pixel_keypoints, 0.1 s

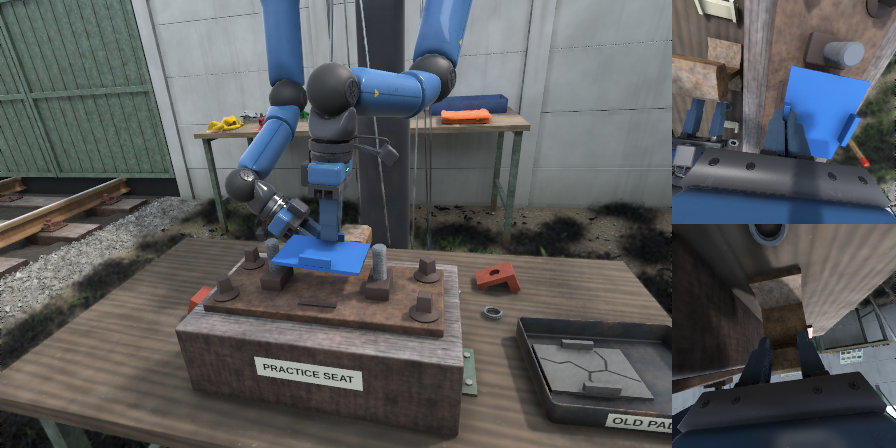R -23 48 826, 80 59 4, 25 -41 88, 37. L -9 12 631, -2 92 38, -24 37 -90, 7. Base. Camera 486, -7 -91 -40

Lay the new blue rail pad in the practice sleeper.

R445483500 L496424516493530519496523509 B500500500
